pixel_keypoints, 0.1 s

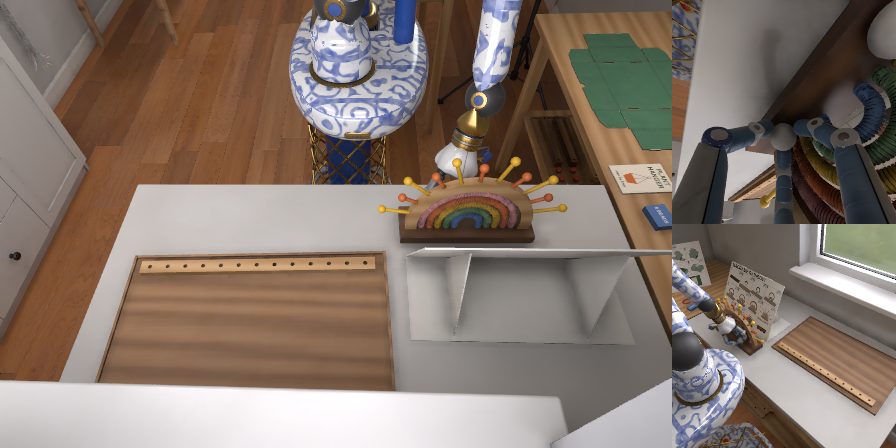R 231 -44 994, -22 79 57, 4 59 -81, 30, tips 0 -22 146, 19 11 146, -22 13 146. Base. Camera 836, -4 -59 -81

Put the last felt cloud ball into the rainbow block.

R621398498599457503605480493t500492500i508505500m493504500 B500500500
